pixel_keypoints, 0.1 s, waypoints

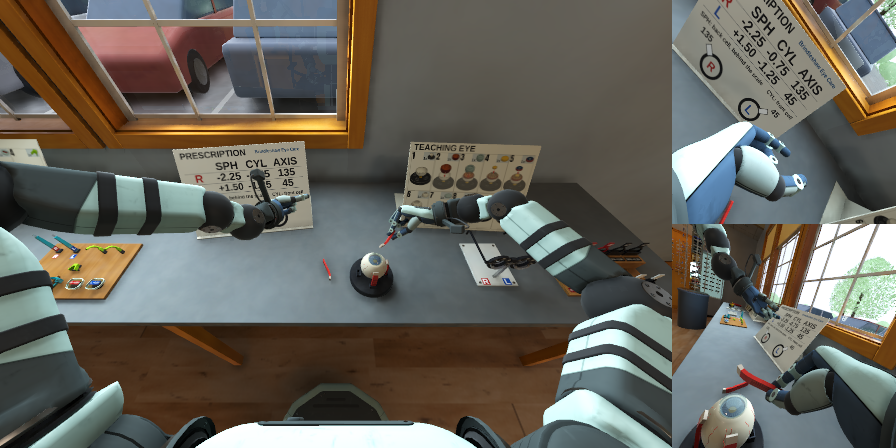R 152 25 611, -58 72 38, -71 -68 20, 0, tips 13 30 105, 15 43 105, 6 37 57, -8 35 51. L -94 -71 606, 78 -33 53, 55 -2 -83, 17, tips 13 -18 105, 13 -60 106, 5 -36 62, -8 -34 55. Base. Head 0 49. Camera 648, 0 -66 -75

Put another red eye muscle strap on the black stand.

R579447495545496497541488499t502508498i500495498r500500499 L440472543483449526476454537t500500500i500500500m500500500r500500499 B500500500 E497501
